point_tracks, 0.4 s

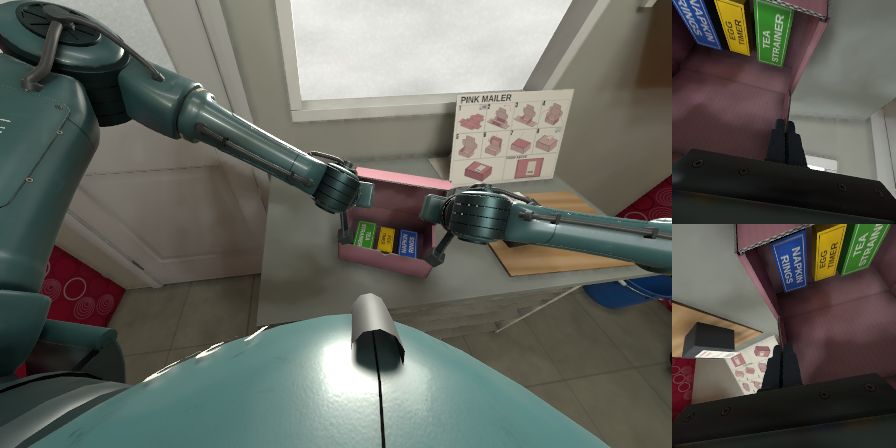R 238 -26 501, 23 -8 97, -95 -25 21, 1. L 37 -71 541, 18 -9 98, -97 -18 17, 2. Base. Head 7 49. Camera 533, 0 -66 -75
0: (457.1, 213.2, 0.385)
1: (446.1, 212.6, 0.499)
2: (436.1, 210.3, 0.504)
10: (342.8, 190.8, 0.424)
11: (345.8, 192.8, 0.543)
12: (354.6, 194.2, 0.540)
base: (0.000, 0.000, 0.000)
head: (0.130, 0.849)

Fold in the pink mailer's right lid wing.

0: (445.6, 247.9, 0.397)
1: (442.2, 226.9, 0.503)
2: (433.1, 224.4, 0.507)
10: (338.5, 223.4, 0.436)
11: (343.5, 206.1, 0.548)
12: (351.8, 207.2, 0.545)
head: (0.132, 0.849)
